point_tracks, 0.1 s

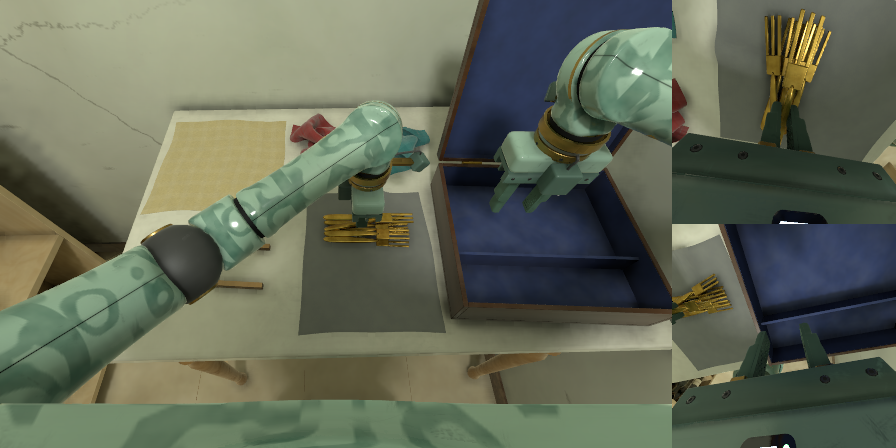R 268 -32 487, 0 53 85, 100 1 0, 40. L 48 -12 608, 0 52 85, 2 85 -52, 9. Base. Head 0 58. Camera 566, 0 -53 -85
0: (559.7, 143.0, 0.386)
1: (492.8, 201.8, 0.487)
2: (532.9, 202.1, 0.487)
10: (366.0, 175.3, 0.506)
11: (360.9, 223.3, 0.601)
12: (360.0, 210.3, 0.616)
base: (0.000, 0.000, 0.000)
head: (0.001, 1.013)

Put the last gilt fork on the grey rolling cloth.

0: (560.2, 143.1, 0.386)
1: (493.1, 201.9, 0.488)
2: (533.2, 202.2, 0.487)
10: (365.6, 179.1, 0.516)
11: (360.7, 225.2, 0.611)
12: (359.8, 213.1, 0.625)
